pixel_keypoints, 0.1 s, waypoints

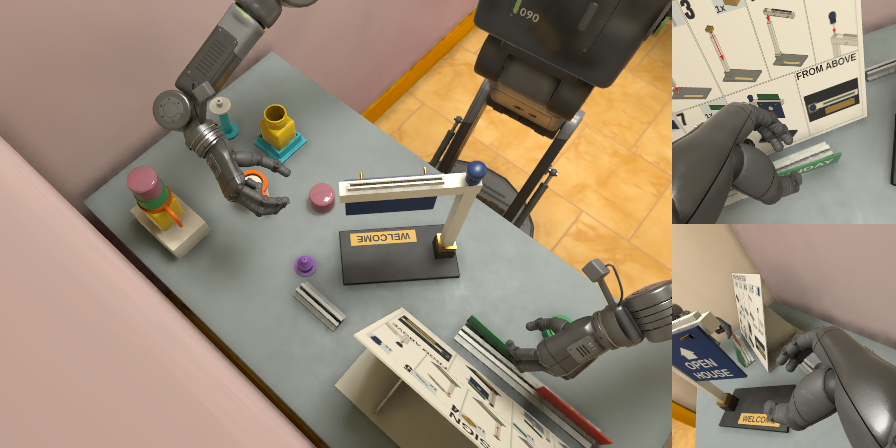R -96 -66 904, 91 21 37, -4 91 -42, 45, tips 15 17 125, 23 77 125, 6 76 125, -10 41 66, -22 39 59. L 325 197 879, -27 6 96, 68 -69 23, 33, tips 15 -22 124, 24 -71 125, 6 -71 125, -10 -40 67, -22 -39 60. Base. Camera 1826, 0 -43 -90

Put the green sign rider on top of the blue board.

R379418499447418501444469498t500500500i500500500m500500500r500500500l500500500 L731686518691654517672690513t500500500i500500500m500501500r500500499l501500500 B500500500
